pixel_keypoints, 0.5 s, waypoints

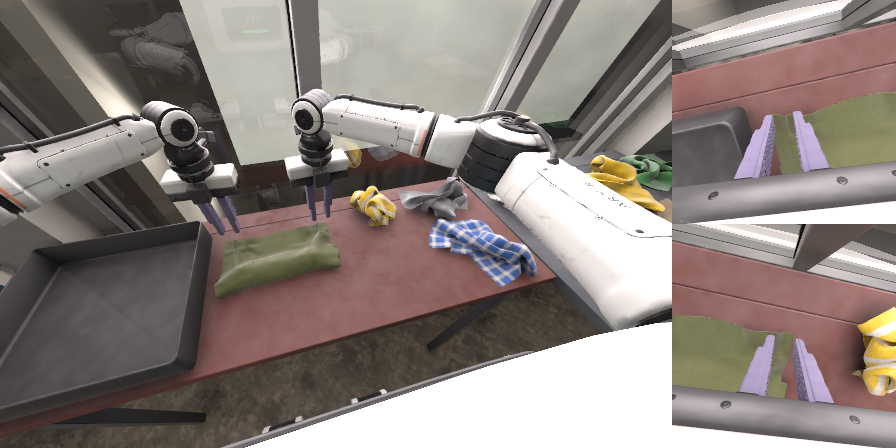R -42 -29 594, 0 66 75, 95 -23 21, 26. L -267 9 559, 1 66 75, 98 -14 11, 26. Base. Head -14 49. Camera 1278, 0 -66 -75

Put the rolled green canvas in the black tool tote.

R483426442475492436496476466 L366451432401511433375507454 B500500500
